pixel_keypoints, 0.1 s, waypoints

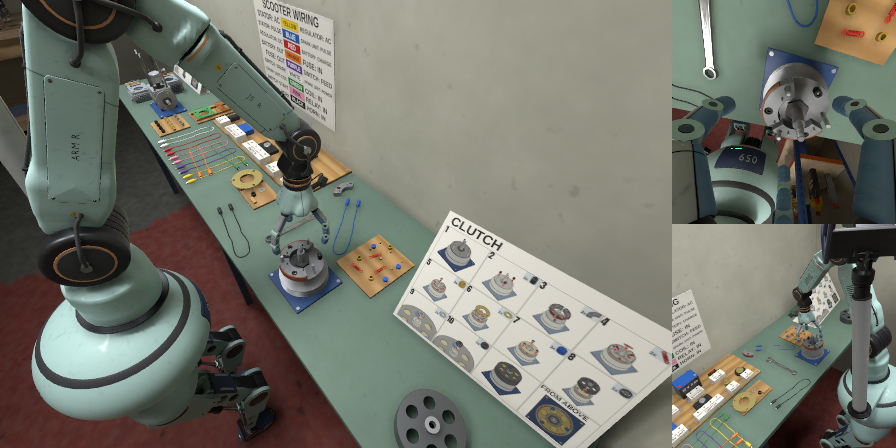R -96 26 765, -8 75 65, 38 63 -68, 119, tips 0 -68 147, 59 34 147, -58 34 147. Base. Camera 736, -2 -68 -73

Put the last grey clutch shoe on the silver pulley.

R461437488448479472476518512t500507500i487492500m513492500 B500500500
